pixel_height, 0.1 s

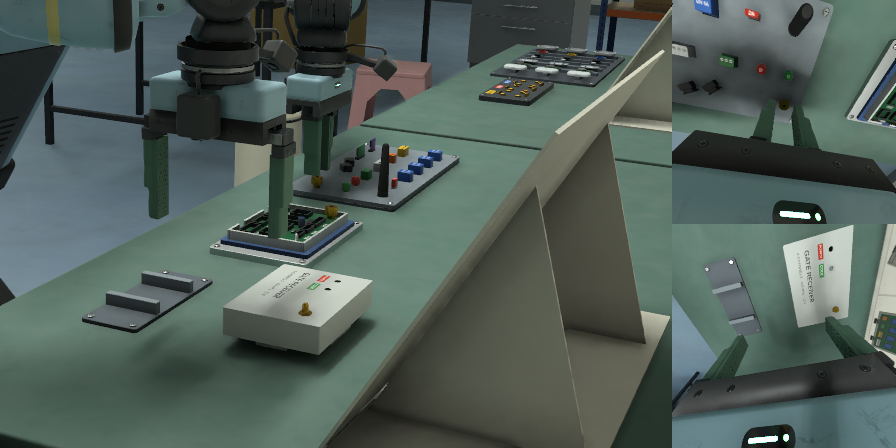R -92 298 959, 1 100 0, 92 -1 -38, 109. L -7 371 1434, 1 100 -1, -38 -1 -93, 24. Base. Camera 412, 1 30 95, 100 -5 0

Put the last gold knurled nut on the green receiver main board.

R216212114 L317165039501500500500 B500500500
